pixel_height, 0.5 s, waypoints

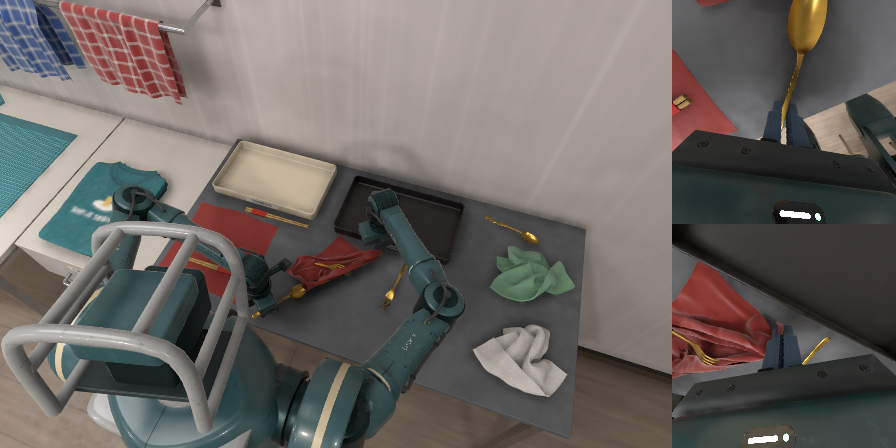R 92 1074 635, 0 100 0, 94 0 34, 3. L -212 1089 467, 1 100 1, 48 0 -88, 8. Base. Camera 1122, -2 83 56, 100 3 0

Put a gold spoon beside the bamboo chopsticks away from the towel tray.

R379246049500500500497 L264308032500500501496 B500500500
